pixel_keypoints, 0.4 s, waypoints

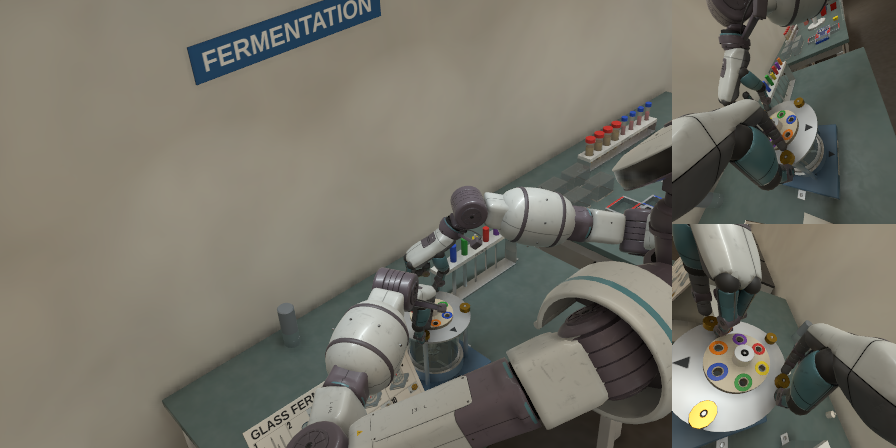R 234 165 1820, 11 82 57, -99 11 3, 13, tips 19 35 152, 23 82 154, 9 54 82. L 209 255 1680, 12 82 56, -32 56 -76, 14, tips 21 -34 153, 23 -83 155, 9 -54 82. Base. Camera 1378, -12 -82 -55

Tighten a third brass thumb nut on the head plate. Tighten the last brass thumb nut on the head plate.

R586537501591589503584596495t502502501i500498501m499501510 L584601499589666498581650502t501501500i499500500m500500508 B500500500
